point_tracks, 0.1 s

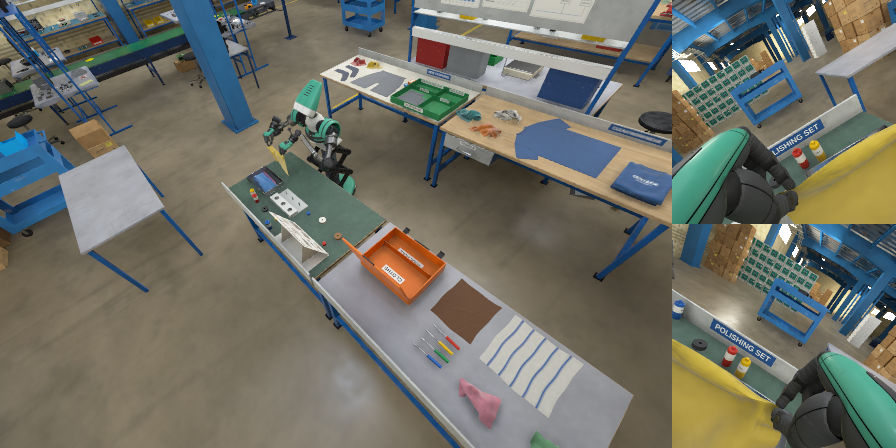R -566 -673 2392, -2 88 48, -67 34 -65, 0, tips 16 42 122, 16 57 124, 7 45 62, -10 43 56, -22 41 51. L -442 -569 2286, -28 67 69, 77 -27 58, 0, tips 14 -35 124, 17 -49 124, 6 -45 62, -10 -43 56, -22 -42 51. Base. Camera 1656, -12 -62 -78
0: (267.3, 129.6, 2.335)
1: (269.7, 144.0, 2.399)
2: (267.7, 144.4, 2.386)
3: (0.016, 0.042, 0.122)
4: (0.016, 0.057, 0.124)
5: (0.007, 0.045, 0.062)
6: (-0.010, 0.043, 0.056)
7: (-0.022, 0.041, 0.051)
10: (283.2, 140.4, 2.204)
11: (282.0, 153.1, 2.292)
12: (279.8, 153.4, 2.281)
13: (0.014, -0.035, 0.124)
14: (0.017, -0.049, 0.124)
15: (0.006, -0.045, 0.062)
16: (-0.010, -0.043, 0.056)
17: (-0.022, -0.042, 0.051)
base: (0.000, 0.000, 0.000)

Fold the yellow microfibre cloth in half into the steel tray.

0: (267.4, 129.6, 2.333)
1: (269.8, 144.0, 2.398)
2: (267.8, 144.4, 2.385)
3: (0.017, 0.055, 0.117)
4: (0.019, 0.043, 0.118)
5: (0.007, 0.045, 0.063)
7: (-0.021, 0.041, 0.051)
10: (283.4, 140.6, 2.203)
11: (282.1, 153.2, 2.291)
12: (280.0, 153.5, 2.280)
13: (0.017, -0.055, 0.117)
14: (0.020, -0.033, 0.116)
15: (0.006, -0.045, 0.063)
16: (-0.010, -0.042, 0.056)
17: (-0.021, -0.042, 0.051)
base: (0.000, -0.025, 0.000)
